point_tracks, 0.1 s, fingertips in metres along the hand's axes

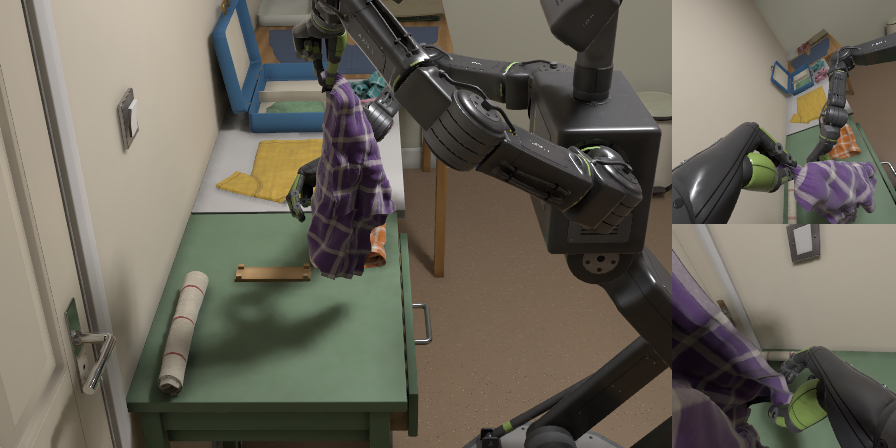R -38 -20 1710, -2 94 -34, -100 0 5, 40, tips 14 19 125, 24 75 126, 6 74 126, -10 40 66, -22 39 60. L -13 -249 1536, 0 82 57, 32 54 -78, 0, tips 14 -38 125, 25 -48 125, 4 -49 125, -10 -43 55, -22 -42 51. Base. Camera 1828, -3 -87 -50
0: (316.7, 153.9, 1.751)
1: (331.0, 212.2, 1.709)
2: (299.0, 212.1, 1.712)
3 thumb: (0.014, 0.019, 0.125)
4 index: (0.024, 0.075, 0.126)
5 middle: (0.006, 0.074, 0.126)
6 ring: (-0.010, 0.040, 0.066)
7 little: (-0.022, 0.039, 0.060)
10: (327.1, 7.9, 1.467)
11: (329.4, 78.3, 1.528)
12: (325.7, 73.4, 1.544)
13 thumb: (0.014, -0.038, 0.125)
14 index: (0.025, -0.048, 0.125)
15 middle: (0.004, -0.049, 0.125)
16 ring: (-0.010, -0.043, 0.055)
17 little: (-0.022, -0.042, 0.051)
base: (0.000, 0.000, 0.000)

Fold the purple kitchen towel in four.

0: (316.8, 154.0, 1.751)
1: (330.3, 212.3, 1.709)
2: (300.0, 212.2, 1.711)
3 thumb: (0.015, 0.022, 0.125)
4 index: (0.024, 0.072, 0.126)
5 middle: (0.006, 0.071, 0.126)
6 ring: (-0.010, 0.040, 0.065)
7 little: (-0.021, 0.039, 0.060)
10: (327.0, 7.9, 1.467)
11: (329.3, 78.2, 1.528)
12: (325.7, 73.4, 1.544)
13 thumb: (0.018, -0.063, 0.116)
14 index: (0.021, -0.037, 0.121)
15 middle: (0.005, -0.039, 0.120)
16 ring: (-0.010, -0.043, 0.056)
17 little: (-0.021, -0.041, 0.051)
